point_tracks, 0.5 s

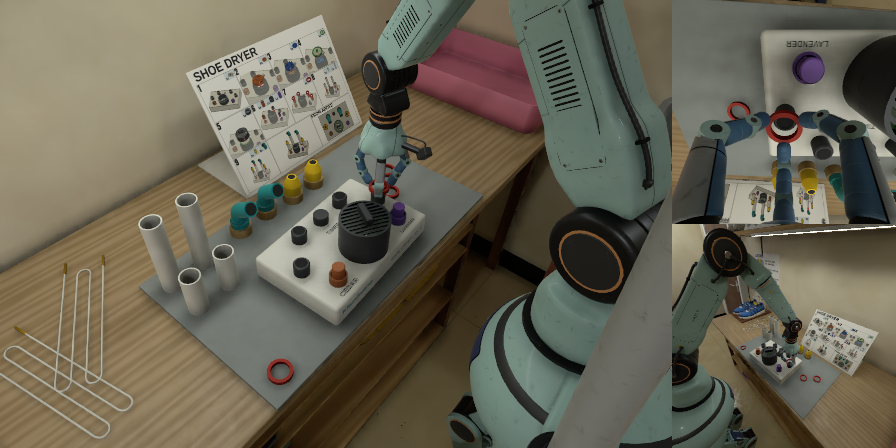R 90 -85 1008, 0 71 70, -92 27 -28, 38, tips 0 -26 146, 24 14 146, -24 13 146. Base. Camera 756, 1 -71 -70
0: (382.8, 133.2, 0.924)
1: (391.2, 178.5, 1.016)
2: (366.0, 185.5, 1.000)
3: (0.000, -0.026, 0.146)
4: (0.024, 0.014, 0.146)
5: (-0.024, 0.013, 0.146)
base: (0.000, 0.000, 0.000)

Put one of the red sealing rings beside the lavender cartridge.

0: (381.6, 143.0, 0.937)
1: (386.7, 187.4, 1.028)
2: (368.2, 192.6, 1.016)
3: (0.000, -0.021, 0.145)
4: (0.019, 0.011, 0.144)
5: (-0.017, 0.008, 0.144)
